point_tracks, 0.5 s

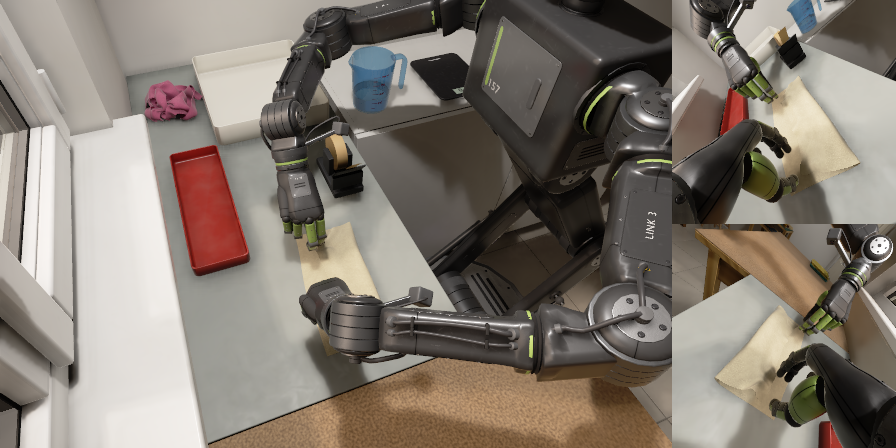R -49 16 899, -1 64 77, 30 74 -61, 32, tips 15 23 124, 24 70 125, 6 70 125, -10 40 66, -21 39 59. L 2 167 775, 0 64 77, 37 72 -59, 32, tips 15 -23 124, 24 -70 126, 7 -70 125, -10 -41 66, -22 -39 59. Base. Camera 743, 1 -64 -77
0: (307.8, 188.3, 0.806)
1: (306.3, 221.5, 0.915)
2: (313.4, 241.5, 0.883)
3: (0.015, 0.023, 0.124)
4: (0.024, 0.070, 0.125)
5: (0.006, 0.070, 0.125)
6: (-0.010, 0.040, 0.066)
7: (-0.021, 0.039, 0.059)
10: (336.5, 284.1, 0.682)
11: (342.0, 335.7, 0.759)
12: (330.6, 309.5, 0.790)
13: (0.015, -0.023, 0.124)
14: (0.024, -0.070, 0.126)
15: (0.007, -0.070, 0.125)
16: (-0.010, -0.041, 0.066)
17: (-0.022, -0.039, 0.059)
base: (0.000, 0.000, 0.000)

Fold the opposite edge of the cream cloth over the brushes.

0: (303.2, 198.2, 0.824)
1: (302.3, 229.0, 0.933)
2: (309.2, 249.1, 0.901)
3: (0.015, 0.022, 0.125)
5: (0.006, 0.071, 0.125)
10: (331.8, 295.2, 0.698)
11: (337.1, 344.0, 0.776)
12: (326.2, 317.9, 0.807)
13: (0.015, -0.023, 0.125)
17: (-0.021, -0.040, 0.058)
